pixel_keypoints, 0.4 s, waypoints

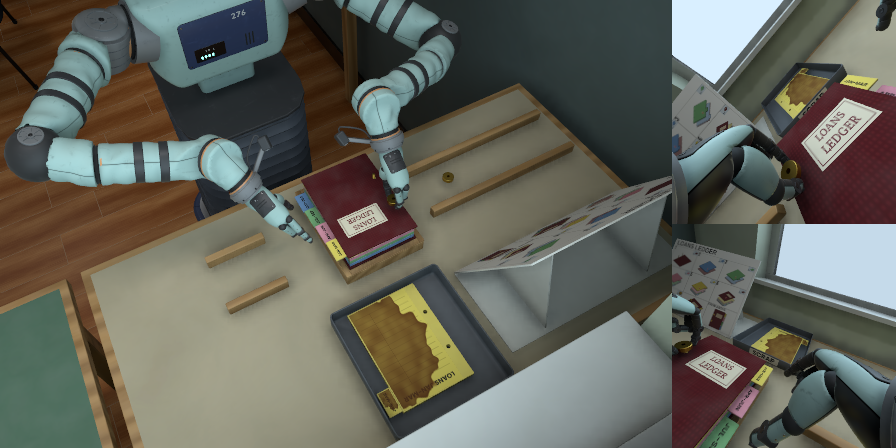R -72 -3 1099, 48 28 83, 46 73 -51, 51, tips 13 -4 105, 12 82 106, 5 37 62. L 117 -50 1159, 5 56 83, -46 -72 52, 11, tips 13 -22 104, 13 -55 105, 5 -38 52. Base. Camera 1809, -5 -56 -83

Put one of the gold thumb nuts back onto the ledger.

R425468500455478499469515501t500500500i500499500m500499500 L557405499556457497554468502t501487497i502514495m500500501 B500500500
